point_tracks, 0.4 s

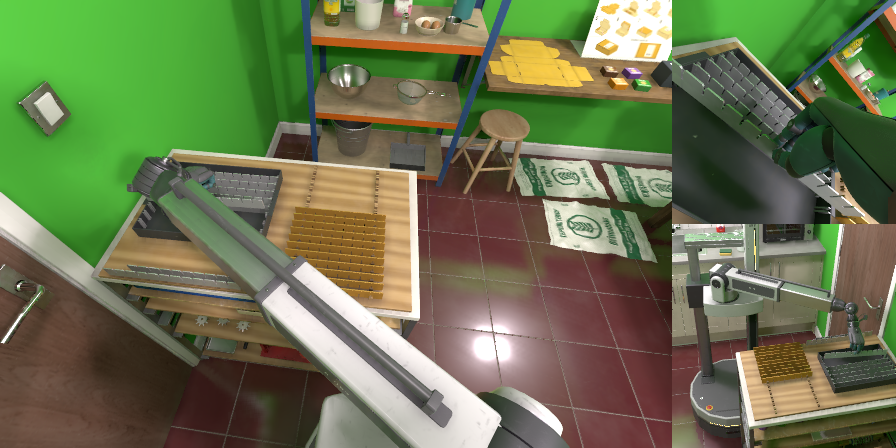R -374 -76 906, 6 57 82, 7 -82 56, 0, tips 15 42 122, 24 55 121, 6 54 123, -8 28 64, -17 31 56. Base. Head 10 53. Camera 1669, 0 -60 -80
0: (182.2, 165.4, 0.807)
1: (200.1, 198.8, 0.901)
2: (202.3, 193.2, 0.912)
3: (0.015, 0.042, 0.122)
4: (0.024, 0.055, 0.121)
5: (0.006, 0.054, 0.123)
6: (-0.008, 0.028, 0.064)
7: (-0.017, 0.031, 0.056)
base: (0.000, 0.000, 0.000)
head: (0.182, 0.933)

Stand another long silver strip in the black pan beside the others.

0: (184.8, 166.1, 0.812)
1: (201.4, 199.6, 0.904)
2: (203.4, 194.1, 0.915)
3: (0.017, 0.057, 0.115)
4: (0.022, 0.049, 0.119)
5: (0.005, 0.045, 0.118)
6: (-0.008, 0.029, 0.063)
7: (-0.016, 0.031, 0.057)
